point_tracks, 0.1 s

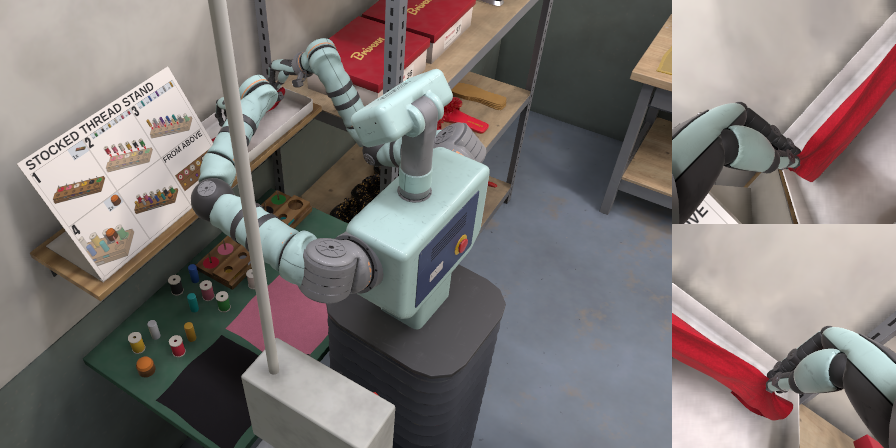R -167 -365 1844, -32 60 73, -73 -65 21, 0, tips 14 35 106, 19 43 106, 4 39 106. L -271 -250 1733, -15 60 79, 77 57 -29, 0, tips 12 -36 105, 18 -43 106, 3 -40 105. Base. Camera 1544, -2 -71 -71
0: (284.8, 52.5, 1.756)
1: (275.6, 89.7, 1.842)
2: (270.3, 85.2, 1.846)
3: (0.014, 0.035, 0.106)
4: (0.019, 0.043, 0.106)
5: (0.004, 0.039, 0.106)
10: (229.1, 88.3, 1.639)
11: (230.5, 126.1, 1.731)
12: (224.8, 121.9, 1.736)
13: (0.012, -0.036, 0.105)
14: (0.018, -0.043, 0.106)
15: (0.003, -0.040, 0.105)
base: (0.000, 0.000, 0.000)

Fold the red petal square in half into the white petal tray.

0: (281.9, 47.7, 1.749)
1: (271.4, 84.2, 1.836)
2: (266.2, 79.5, 1.840)
3: (0.016, 0.064, 0.093)
4: (0.016, 0.024, 0.097)
5: (0.004, 0.030, 0.100)
10: (226.4, 83.4, 1.632)
11: (225.8, 120.0, 1.726)
12: (220.1, 115.5, 1.731)
13: (0.016, -0.062, 0.093)
14: (0.016, -0.025, 0.097)
15: (0.004, -0.033, 0.100)
